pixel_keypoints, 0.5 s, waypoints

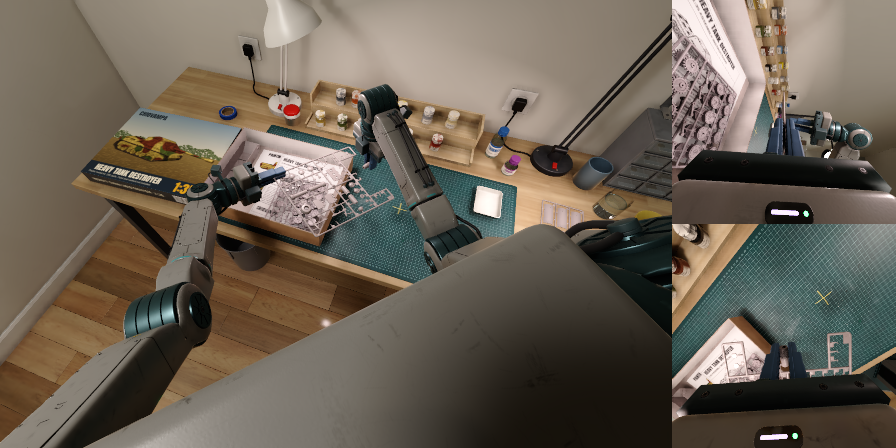R 96 -171 882, 3 44 90, 55 74 -38, 11. L -151 -139 860, 82 -39 42, 16 -55 -82, 4. Camera 828, 0 -53 -85

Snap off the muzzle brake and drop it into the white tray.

R614377528597420518604425524 L402445500444420504444426496
